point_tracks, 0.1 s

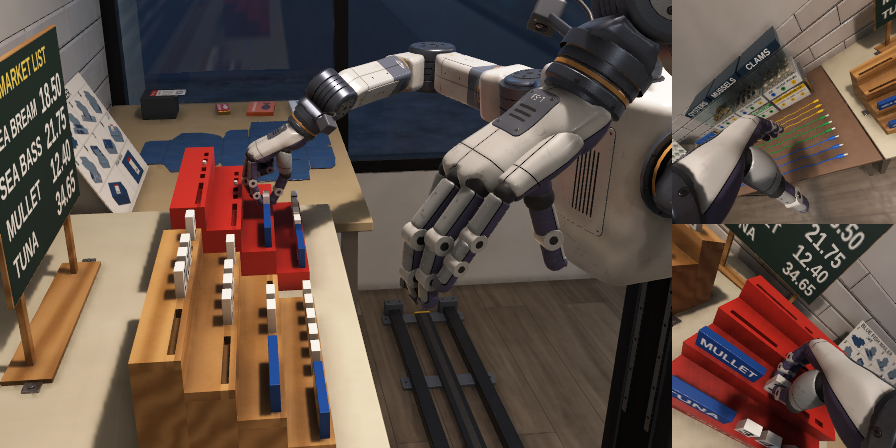R -129 -50 1413, -11 91 39, -99 -5 -16, 7, tips 16 34 124, 24 57 125, 7 56 126, -10 42 56, -22 42 51. L 113 32 577, 1 92 39, 95 -13 28, 96, tips 15 12 123, 21 -106 124, 4 -106 125, -13 -107 122, -28 -104 102. Camera 620, -1 -92 -39
0: (269.3, 132.9, 1.366)
1: (271.8, 196.1, 1.415)
2: (257.0, 195.3, 1.411)
3: (0.016, 0.034, 0.124)
4: (0.024, 0.057, 0.125)
5: (0.007, 0.056, 0.126)
6: (-0.010, 0.042, 0.056)
7: (-0.022, 0.042, 0.051)
10: (497.9, 108.8, 0.530)
11: (553.0, 255.0, 0.593)
12: (414.2, 277.2, 0.560)
13: (0.015, 0.012, 0.123)
14: (0.021, -0.106, 0.124)
15: (0.004, -0.106, 0.125)
16: (-0.013, -0.107, 0.122)
17: (-0.028, -0.104, 0.102)

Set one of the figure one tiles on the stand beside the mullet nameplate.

0: (269.4, 136.2, 1.368)
1: (270.0, 199.1, 1.417)
2: (259.1, 198.5, 1.414)
3: (0.016, 0.048, 0.119)
4: (0.023, 0.050, 0.123)
5: (0.006, 0.048, 0.122)
6: (-0.010, 0.041, 0.057)
10: (498.2, 108.7, 0.530)
11: (553.3, 254.9, 0.593)
12: (414.5, 277.1, 0.560)
